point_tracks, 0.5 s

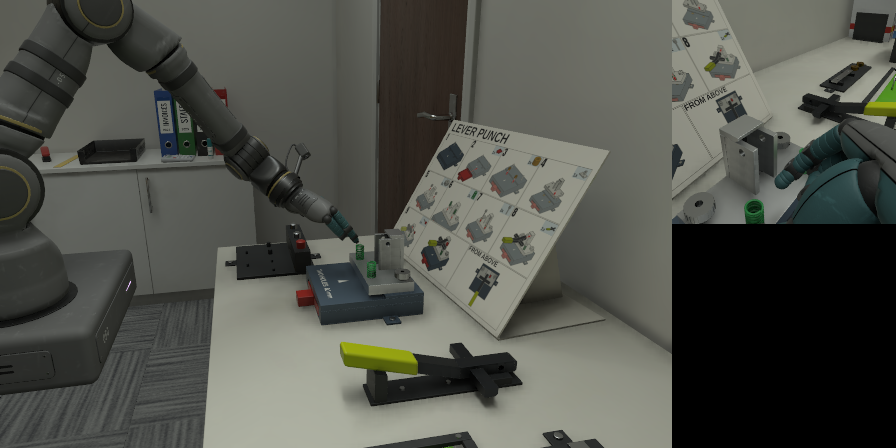R 20 18 862, 62 60 50, 44 27 -86, 20, tips 13 16 105, 13 62 105, 5 36 62. Base. Camera 385, -1 -95 -31
0: (300.6, 189.5, 0.801)
1: (341.3, 230.1, 0.879)
2: (352.0, 236.8, 0.845)
3: (0.013, 0.016, 0.105)
4: (0.013, 0.062, 0.105)
5: (0.005, 0.036, 0.062)
base: (0.000, 0.000, 0.000)

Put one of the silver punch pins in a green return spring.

0: (293.1, 161.2, 0.872)
1: (312.3, 215.7, 0.943)
2: (323.5, 220.3, 0.911)
